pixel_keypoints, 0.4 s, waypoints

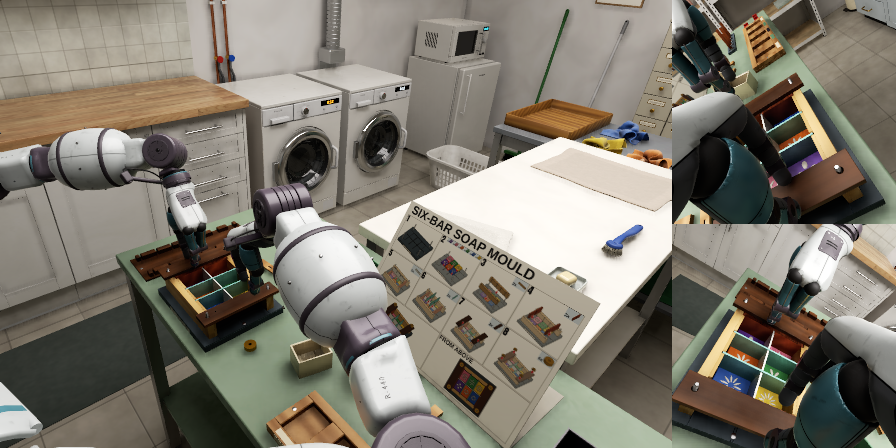R -183 118 940, -4 85 52, -56 -45 69, 14, tips 22 34 153, 23 83 155, 9 54 93. L -350 76 1076, -5 86 50, -68 -40 62, 5, tips 21 -41 153, 24 -78 155, 9 -55 79. Base. Camera 728, 4 -86 -52

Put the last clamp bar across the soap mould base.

R410510500416587502411576498t500499500i500501500m500500500 L350482499354544497358550501t501490497i501511497m500500500 B500500500
